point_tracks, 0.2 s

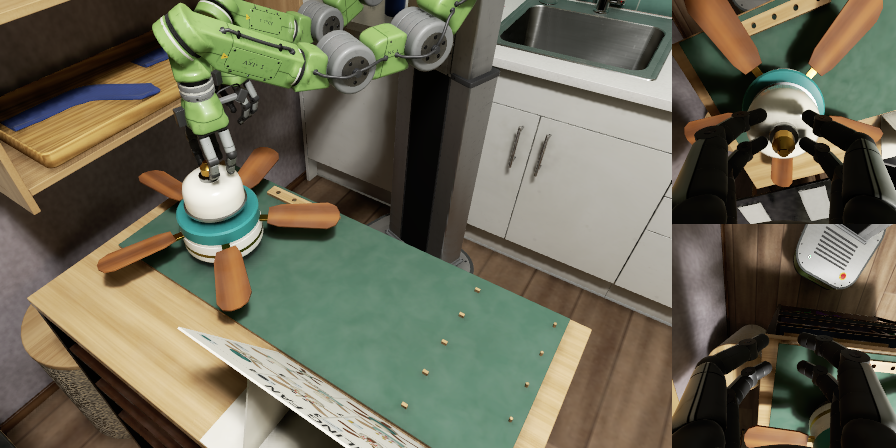R -249 -277 1237, 3 72 69, 89 29 -35, 31, tips 18 -24 146, 18 23 146, -18 23 146, -18 -23 146. L -234 -117 955, 3 72 69, 56 56 -61, 38, tips 18 27 147, 18 -27 147, -18 -27 147, -18 27 147. Base. Camera 786, -3 -72 -69
0: (226.9, 67.9, 1.154)
1: (227.4, 110.5, 1.246)
2: (244.1, 114.9, 1.228)
3: (0.018, -0.024, 0.146)
4: (0.018, 0.023, 0.146)
5: (-0.018, 0.023, 0.146)
6: (-0.018, -0.023, 0.146)
10: (200.9, 108.0, 0.872)
11: (220.8, 170.1, 0.937)
12: (208.3, 155.6, 0.973)
13: (0.018, 0.027, 0.147)
14: (0.018, -0.027, 0.147)
15: (-0.018, -0.027, 0.147)
16: (-0.018, 0.027, 0.147)
base: (0.000, 0.000, 0.000)

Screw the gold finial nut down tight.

0: (227.0, 67.7, 1.154)
1: (227.5, 110.4, 1.246)
2: (244.2, 114.8, 1.228)
10: (197.7, 106.2, 0.877)
11: (223.9, 164.4, 0.950)
12: (199.4, 157.1, 0.970)
13: (0.018, 0.028, 0.147)
